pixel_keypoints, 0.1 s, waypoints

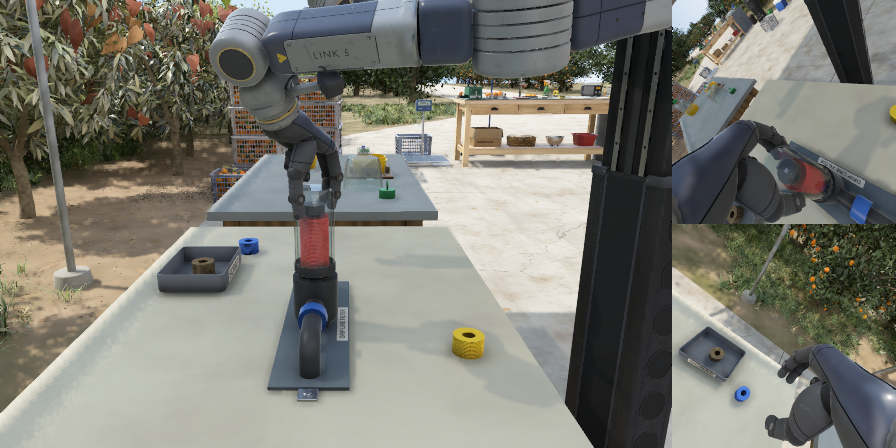R -122 -222 1053, 1 96 27, -100 1 3, 50, tips 15 14 124, 24 79 125, 6 80 125, -10 40 66, -21 40 59. L -32 -29 751, -1 96 28, -54 23 -81, 53, tips 17 -12 124, 24 -80 126, 6 -79 126, -10 -43 56, -22 -41 51. Base. Camera 369, -1 -96 -27

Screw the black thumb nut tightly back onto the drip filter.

R436238500455332500423333500t499501500i500500500m500500500r500500500l500500500 L476341498461478491492460503t499506499i500495500m500495500r500501500l501500501 B500500500
